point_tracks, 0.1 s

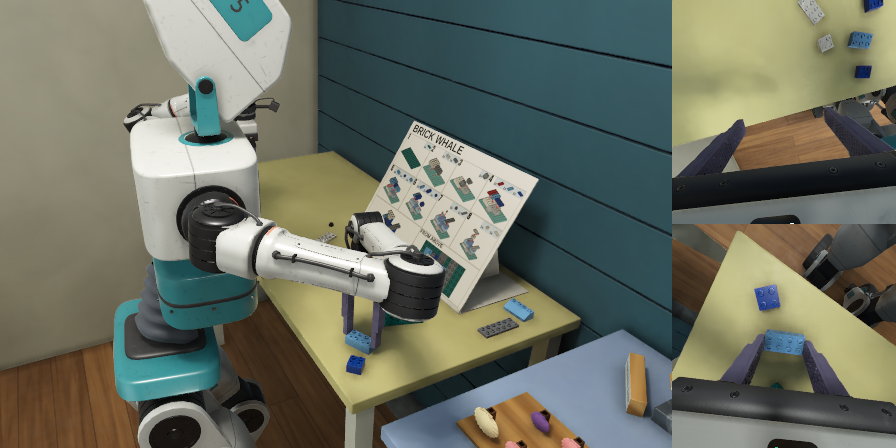R 56 238 1204, -2 89 45, -79 -29 54, 62. L -251 -140 1581, -1 89 45, 33 43 -84, 128. Base. Camera 1569, 1 -89 -45
0: (363.3, 286.5, 1.150)
1: (376.6, 340.9, 1.182)
2: (345.6, 325.7, 1.226)
10: (244.0, 133.0, 1.526)
11: (251.9, 183.5, 1.518)
12: (241.6, 164.9, 1.643)
base: (0.000, 0.000, 0.000)

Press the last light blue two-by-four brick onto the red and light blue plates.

0: (363.3, 286.9, 1.150)
1: (368.8, 337.5, 1.193)
2: (352.9, 329.7, 1.216)
